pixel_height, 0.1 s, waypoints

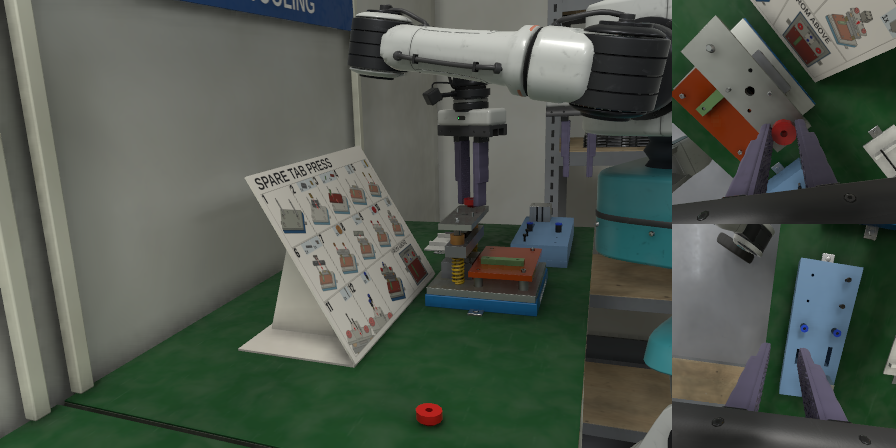R 506 193 1252, 0 100 0, -91 0 41, 34. L 244 209 1094, 0 100 0, -56 0 83, 28. Base. Camera 370, -1 22 98, 100 6 0

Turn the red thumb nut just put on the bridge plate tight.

R577170177501500500500 L470198161500531501472 B500500500
